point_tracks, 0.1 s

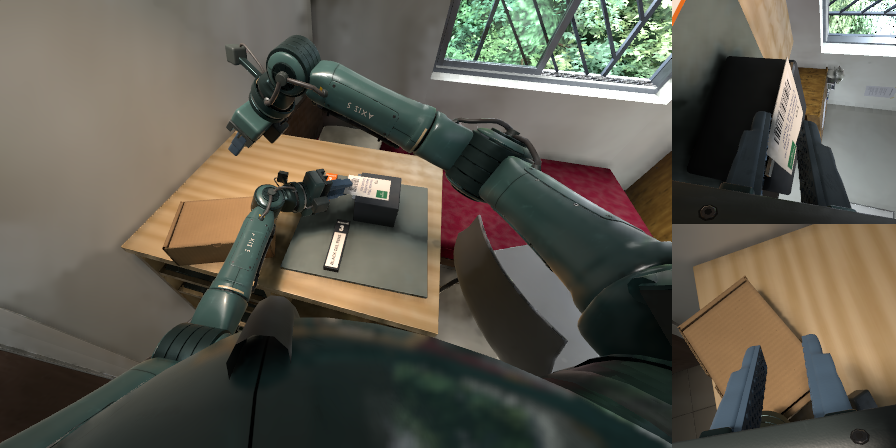R -188 -159 511, -62 29 73, 37 -71 60, 28. L 22 -94 658, 80 -24 56, 35 -58 -74, 21. Base. Head -12 50. Camera 541, 0 -64 -77
0: (266.2, 105.1, 0.424)
1: (232.9, 149.0, 0.497)
2: (247.1, 136.4, 0.525)
10: (302.9, 194.6, 0.591)
11: (346.6, 180.7, 0.643)
12: (340.7, 191.6, 0.673)
base: (0.000, 0.000, 0.000)
head: (-0.208, 0.874)

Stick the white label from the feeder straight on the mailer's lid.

0: (266.3, 105.0, 0.424)
1: (233.4, 148.6, 0.498)
2: (246.7, 136.8, 0.524)
10: (302.9, 194.6, 0.591)
11: (346.4, 181.1, 0.643)
12: (340.9, 191.3, 0.672)
